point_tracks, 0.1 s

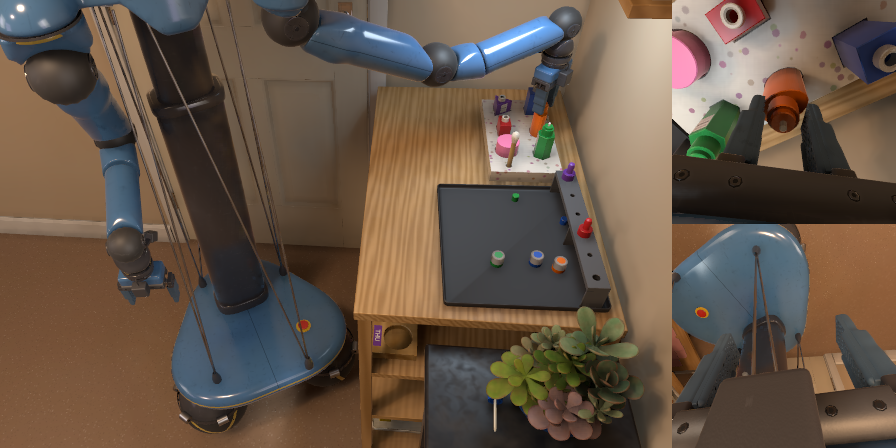R -439 175 1375, 1 59 81, -100 5 -3, 94. L 538 -309 1476, 5 69 73, 72 -53 45, 36. Base. Camera 1821, -5 -69 -72
0: (139.1, 269.4, 1.278)
1: (177.1, 293.9, 1.377)
2: (129.6, 296.6, 1.374)
10: (553.3, 62.5, 1.389)
11: (548.4, 99.1, 1.488)
12: (536.5, 108.5, 1.463)
base: (0.000, 0.000, 0.000)

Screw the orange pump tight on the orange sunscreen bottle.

0: (139.1, 269.6, 1.278)
1: (177.1, 294.0, 1.377)
2: (129.6, 296.8, 1.374)
10: (553.0, 62.4, 1.389)
11: (542.7, 97.6, 1.494)
12: (541.7, 109.9, 1.457)
